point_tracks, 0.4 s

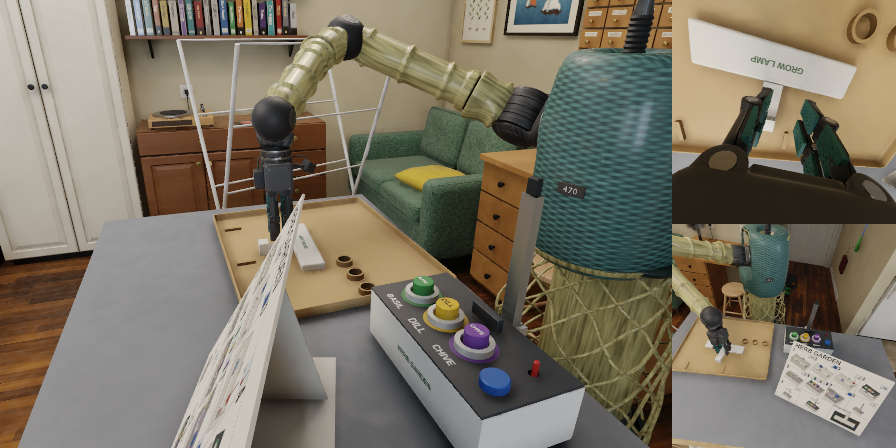R -118 8 977, 2 93 35, 22 34 -91, 39. Base. Camera 1317, 0 -92 -39
0: (276.5, 172.3, 0.934)
1: (278.7, 221.9, 1.004)
2: (281.6, 231.5, 0.950)
base: (0.000, 0.000, 0.000)

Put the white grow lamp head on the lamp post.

0: (271.2, 173.7, 0.944)
1: (272.2, 221.8, 1.016)
2: (276.5, 231.9, 0.963)
